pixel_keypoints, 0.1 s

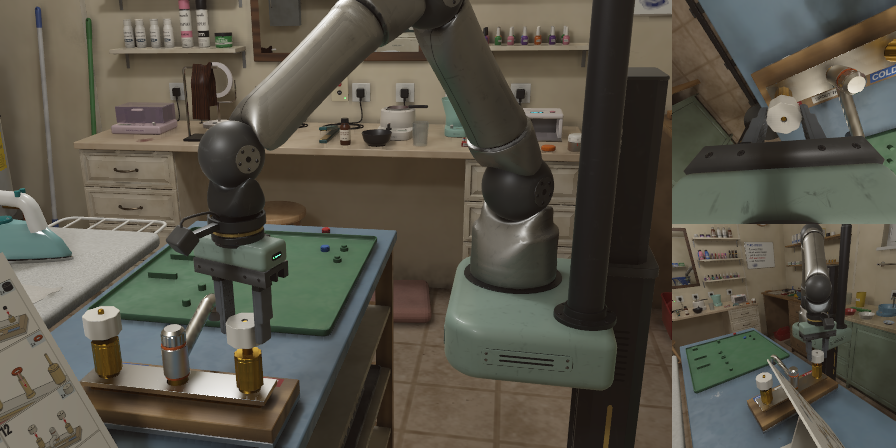R -114 130 892, 3 95 32, -85 -14 50, 45. Base. Camera 538, -3 -95 -32

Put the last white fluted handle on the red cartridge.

R403527503427667505392653500 B500500500
